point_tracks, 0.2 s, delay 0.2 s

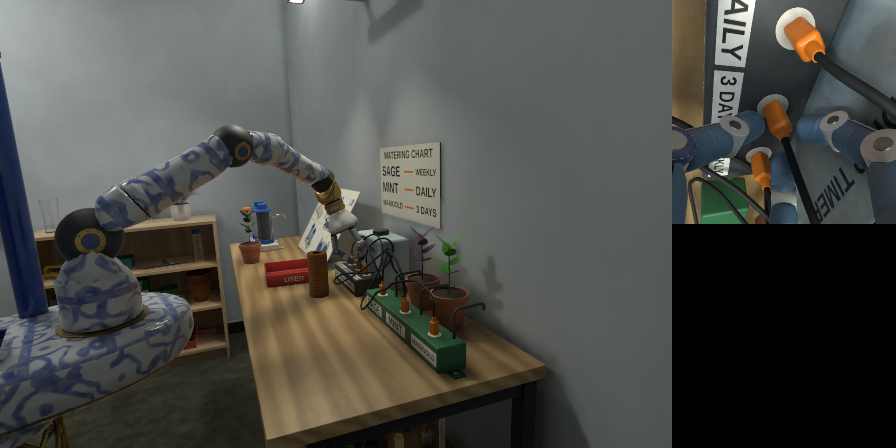R 65 97 1133, 42 91 8, 91 -42 -4, 24, tips 0 -23 147, 16 9 147, -16 9 146. Base. Camera 384, -5 -98 -17
0: (339.9, 219.2, 1.124)
1: (349.9, 258.3, 1.134)
2: (363.2, 252.3, 1.132)
3: (0.000, -0.023, 0.147)
4: (0.016, 0.009, 0.147)
5: (-0.016, 0.009, 0.146)
base: (0.000, 0.000, 0.000)

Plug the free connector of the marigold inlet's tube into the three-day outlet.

0: (339.9, 219.1, 1.124)
1: (344.0, 260.9, 1.135)
2: (369.1, 249.5, 1.132)
3: (0.000, -0.036, 0.147)
4: (0.040, 0.024, 0.145)
5: (-0.031, 0.018, 0.146)
